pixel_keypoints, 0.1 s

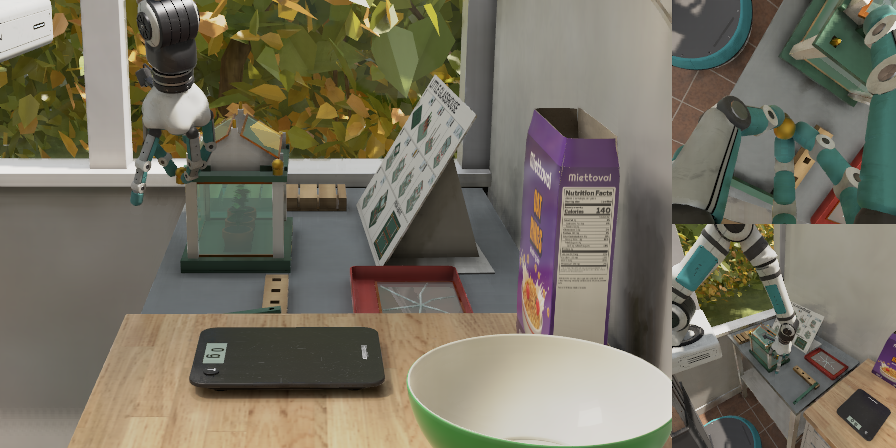R -237 -82 1715, -1 81 58, 95 20 -25, 13, tips 0 -13 145, 90 -30 145, 9 12 146, -8 12 146, -90 -29 145. Base. Camera 594, 1 -96 -28

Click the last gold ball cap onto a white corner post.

R345288523342387522358391523t500526480i500500500m484477480r515478482l500500500
